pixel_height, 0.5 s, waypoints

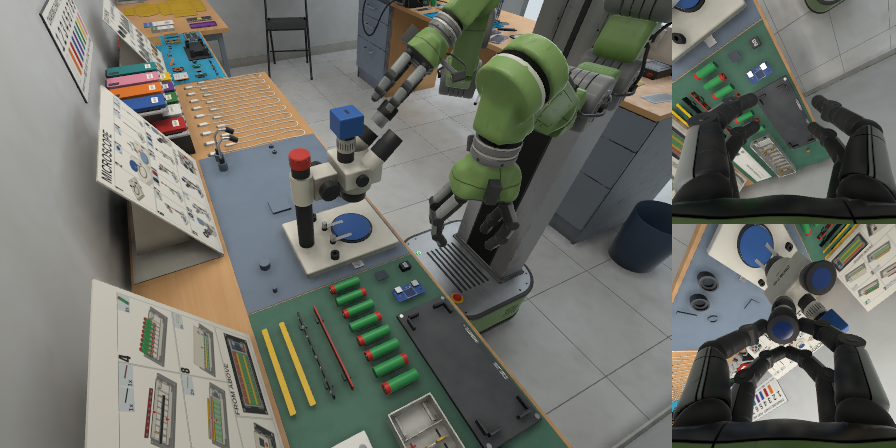R 97 312 669, -64 71 -30, -16 -50 -85, 29, tips 18 -23 146, 18 22 146, -18 6 145, -18 -3 146. L 213 414 403, 1 100 0, 100 -1 -8, 59, tips 18 38 147, 18 -37 147, -18 -38 147, -18 38 147. Base. Camera 614, 0 70 72, 100 0 0

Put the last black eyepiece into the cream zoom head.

R382103297500501502485t500527487i500461479m500465475r500536474 L464232200500500500499t500500500i500500500m500500500r500500500 B500500500
